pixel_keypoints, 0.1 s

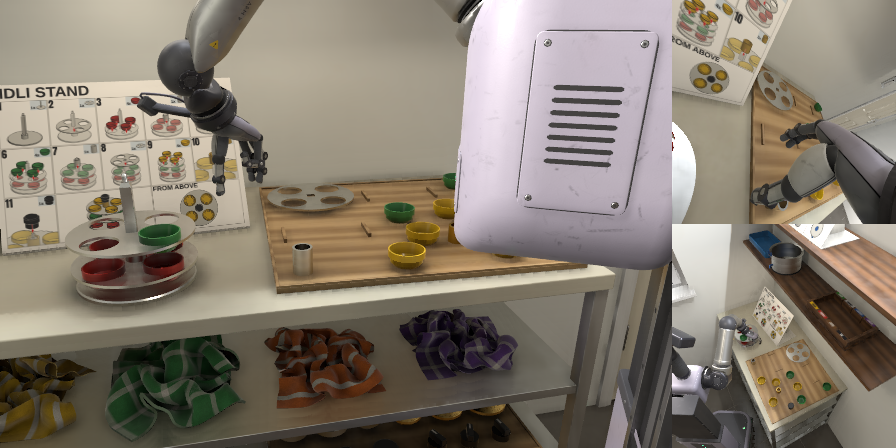R -149 -65 854, 1 94 35, 52 -30 80, 68, tips 13 -1 105, 20 79 106, 5 80 106, -8 34 55. Base. Camera 384, 0 -94 -35

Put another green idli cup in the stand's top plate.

R447315558431435562471419547t500500500i500500500m500500500r500500500 B500500500
